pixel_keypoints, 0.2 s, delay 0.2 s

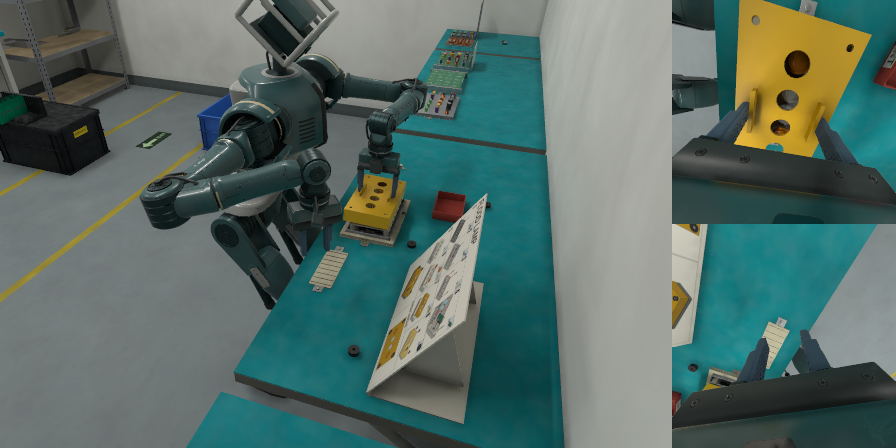R -48 54 1096, -1 82 57, -94 19 -28, 44. L 121 -99 1406, -2 83 56, 95 19 -26, 89. Base. Camera 826, 2 -82 -57

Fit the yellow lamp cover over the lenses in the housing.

R477468500 L545398504558456506526448504 B500500500
